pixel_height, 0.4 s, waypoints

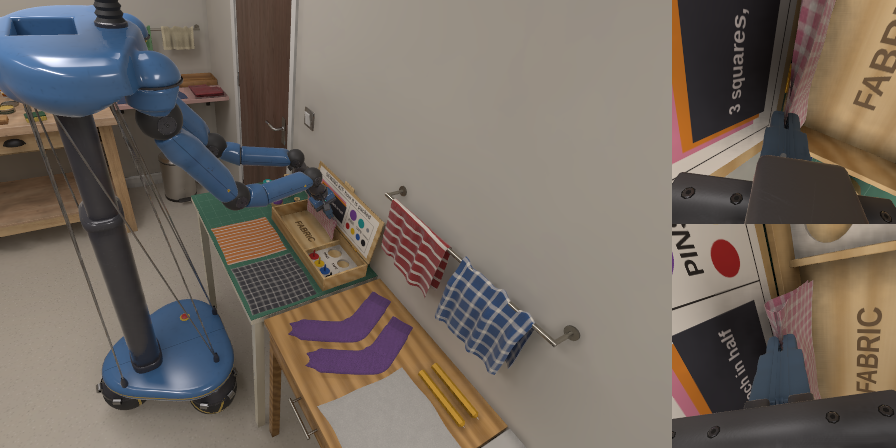R 71 972 1354, 37 91 21, -79 42 -45, 2. L -6 972 1492, 36 91 21, -79 42 -45, 2. Base. Camera 1108, 6 60 80, 99 -10 0

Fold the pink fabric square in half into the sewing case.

R328214136500500500498 L311194135500500500498 B500500500
